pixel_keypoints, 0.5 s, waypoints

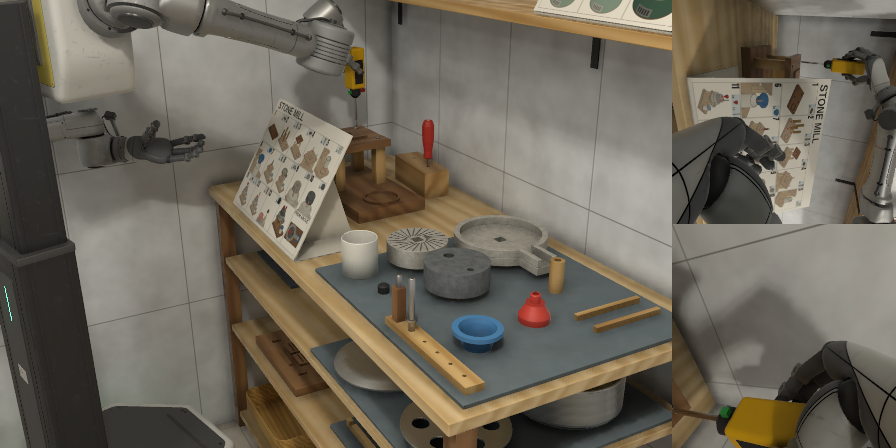R 46 -414 2108, 65 53 54, -45 -29 84, 36, tips 14 22 134, 25 73 135, 7 74 134, -11 74 131. L -375 -220 1872, 68 -29 -67, -73 -29 -62, 104, tips 9 10 133, 25 -112 135, 6 -113 135, -11 -113 131. Base. Camera 1520, -3 -93 -37

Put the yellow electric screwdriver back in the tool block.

R489223497521269502513266496t506547481i498476492m499488497r500494499 L316387500t500500500i500500500m500500500 B500500500
